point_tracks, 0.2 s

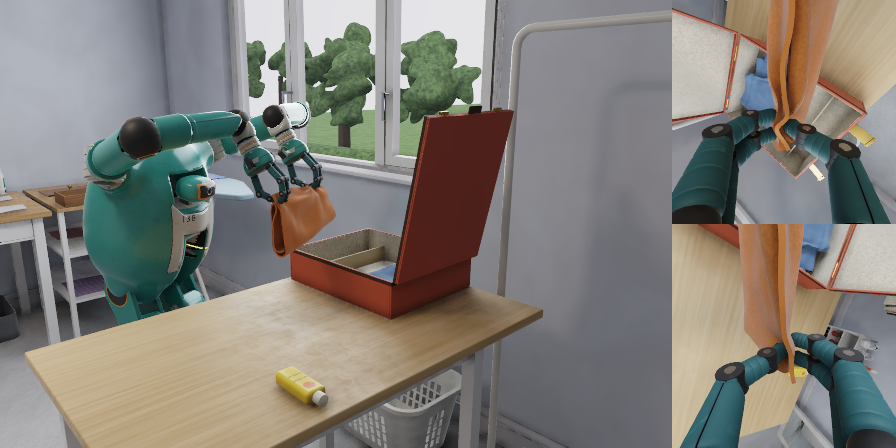R -156 -64 1494, 47 88 2, 79 -41 -46, 0, tips 0 -3 143, 12 14 146, -12 14 146. L -74 -115 1674, 47 88 2, -78 41 46, 6, tips 0 9 143, 12 -15 145, -12 -13 145. Base. Camera 624, -1 -97 -25
0: (255.6, 159.4, 1.492)
1: (273.8, 200.7, 1.498)
2: (279.5, 197.5, 1.489)
3: (0.000, -0.003, 0.143)
4: (0.012, 0.014, 0.146)
5: (-0.012, 0.014, 0.146)
10: (291.5, 149.5, 1.672)
11: (307.2, 186.7, 1.680)
12: (313.8, 182.8, 1.668)
13: (0.000, 0.009, 0.143)
14: (0.012, -0.015, 0.145)
15: (-0.012, -0.013, 0.145)
base: (0.000, 0.000, 0.000)

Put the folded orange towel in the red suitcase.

0: (255.2, 159.3, 1.491)
1: (273.5, 200.6, 1.497)
2: (279.0, 197.4, 1.488)
3: (0.000, 0.019, 0.129)
4: (0.012, -0.006, 0.137)
5: (-0.012, -0.004, 0.137)
10: (291.1, 149.3, 1.672)
11: (307.6, 186.1, 1.679)
12: (312.7, 183.1, 1.669)
13: (0.000, -0.013, 0.130)
14: (0.012, 0.003, 0.137)
15: (-0.012, 0.003, 0.137)
base: (0.030, 0.031, -0.014)
